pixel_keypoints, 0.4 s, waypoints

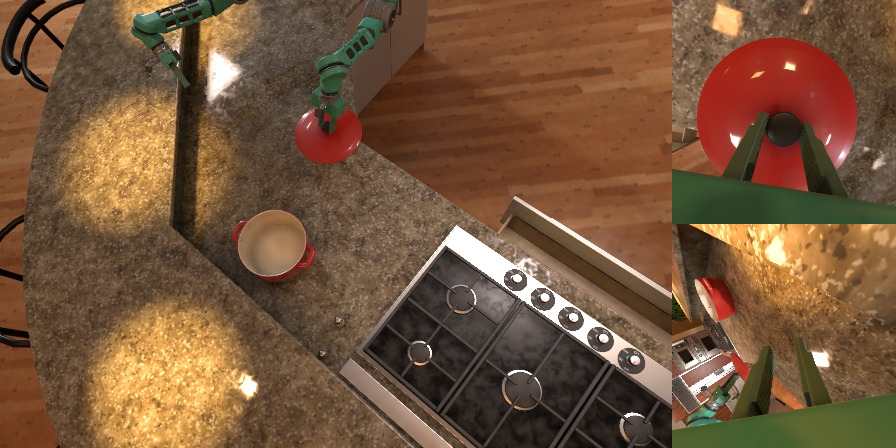R -567 -525 1738, 51 76 41, -33 -27 90, 27. L -35 -339 1604, -9 58 81, -77 -55 31, 40. Base. Camera 2470, -13 -35 -93

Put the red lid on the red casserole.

R332252499 L492314497487354493492358501 B570571542
